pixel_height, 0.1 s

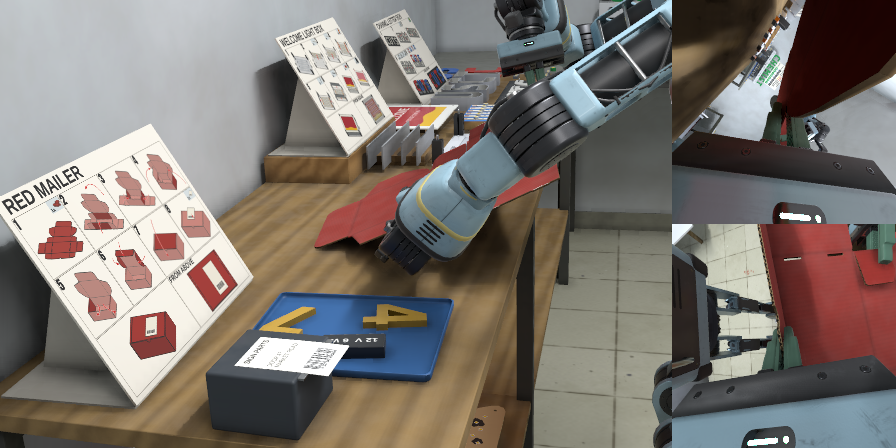R 343 315 1554, 9 84 -53, -97 19 13, 3. L 150 445 1468, 33 -8 94, -43 -90 7, 9. Base. Camera 541, -2 31 95, 100 6 0

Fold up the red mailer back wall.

R540103225500499500497 L439194096500500500497
